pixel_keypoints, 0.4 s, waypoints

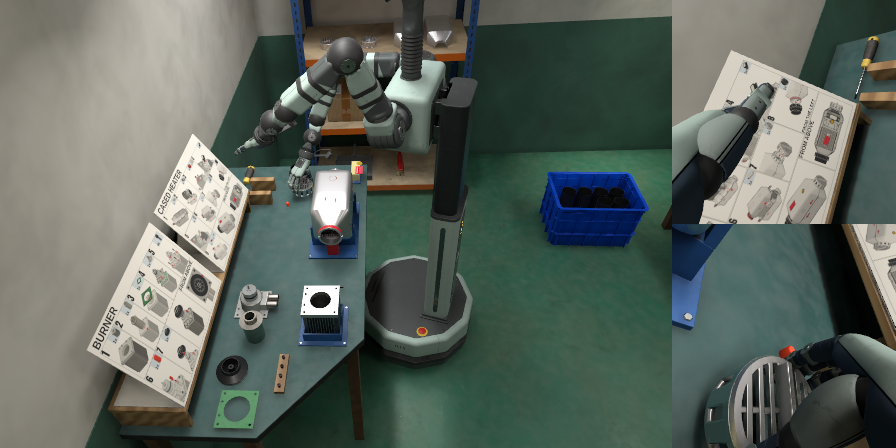R -134 -155 1996, 6 73 68, -64 55 -53, 80, tips 13 -10 104, 18 83 106, 3 84 105, -11 81 102. L -239 -202 1577, 8 73 67, 81 34 -47, 22, tips 47 -87 62, 22 -119 84, 4 -126 89, -15 -121 82. Base. Camera 2060, -7 -73 -68

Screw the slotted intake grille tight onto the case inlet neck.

R463373489479411470461422475t500523504i499489502m500490500r500497500 L418357500t500500500i500498497m500497496r500500500 B500500500
